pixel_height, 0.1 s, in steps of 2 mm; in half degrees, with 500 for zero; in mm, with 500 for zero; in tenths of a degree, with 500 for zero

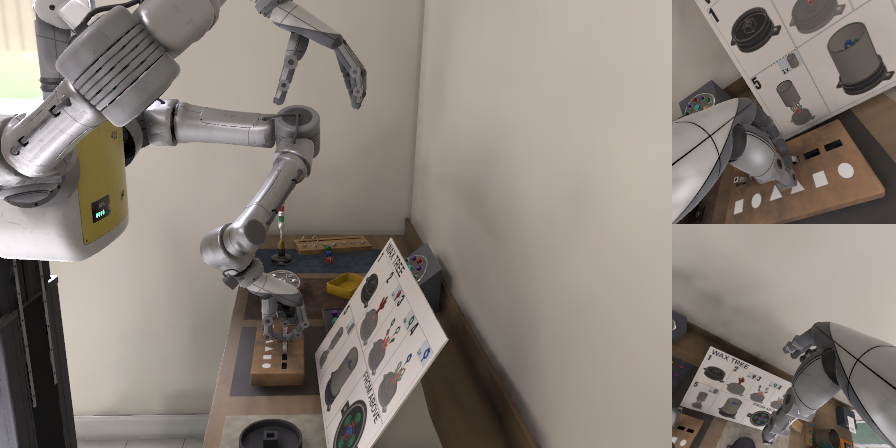R -27 110 995, 0 100 0, 100 0 -6, 104, tips 9 -10 133, 25 112 135, 7 113 135, -11 113 131. L -90 616 1126, 5 100 -6, -98 4 -21, 0, tips 18 -38 122, 20 -60 124, 7 -47 77, -11 -44 68. Base. Camera 1468, 1 31 95, 100 -2 0

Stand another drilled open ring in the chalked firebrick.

R317096679 L286324438501497499511t499507500i498491500m500500502r500500502 B500500500
